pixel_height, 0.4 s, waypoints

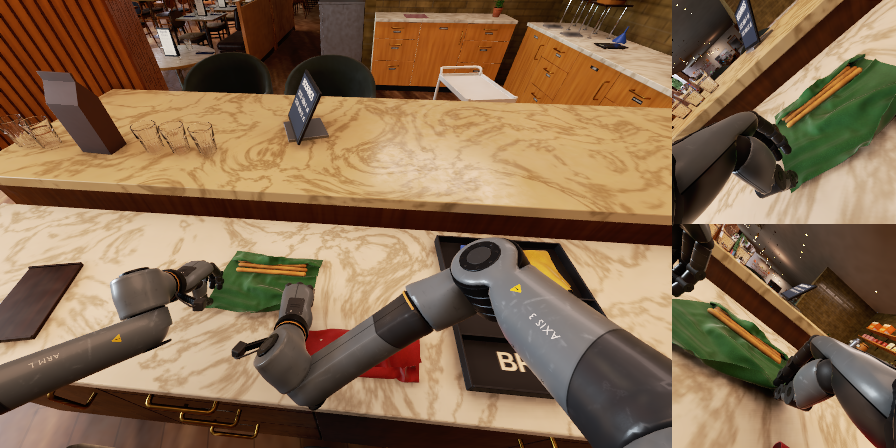R -93 611 320, 3 92 38, 8 -38 92, 0, tips 16 39 124, 24 51 125, 6 51 125, -13 48 121. L -309 600 345, 0 100 3, -9 3 -100, 25, tips 17 -26 124, 25 -67 124, 6 -68 124, -14 -68 121. Base. Head 6 46. Camera 645, 0 72 70, 100 0 0

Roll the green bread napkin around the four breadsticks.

R297303033500500500501t504527488i499484493m500492496r499501500 L212294034499500500501t500500500i500500500m500500500r500500500 B500500500
